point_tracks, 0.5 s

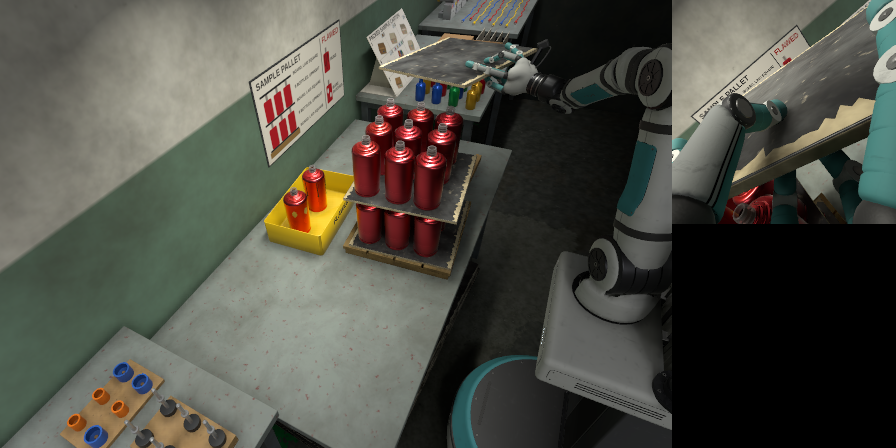R 446 -468 1203, -63 -54 56, 4 70 72, 6, tips 0 -10 146, 89 -30 145, 6 10 145, -5 10 145, -93 -32 144. Base. Camera 1040, -8 -72 -69
0: (522.5, 78.2, 1.136)
1: (487.5, 59.9, 1.194)
2: (485.5, 68.4, 1.212)
3: (0.000, -0.010, 0.146)
4: (0.089, -0.030, 0.145)
5: (0.006, 0.010, 0.145)
6: (-0.005, 0.010, 0.145)
7: (-0.093, -0.032, 0.144)
base: (0.000, 0.000, 0.000)

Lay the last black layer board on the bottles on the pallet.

0: (513.8, 83.4, 1.075)
1: (473.4, 62.5, 1.108)
2: (469.7, 75.2, 1.136)
3: (0.001, 0.021, 0.119)
4: (0.090, -0.029, 0.145)
5: (-0.001, -0.012, 0.130)
6: (-0.001, -0.016, 0.130)
7: (-0.096, -0.031, 0.143)
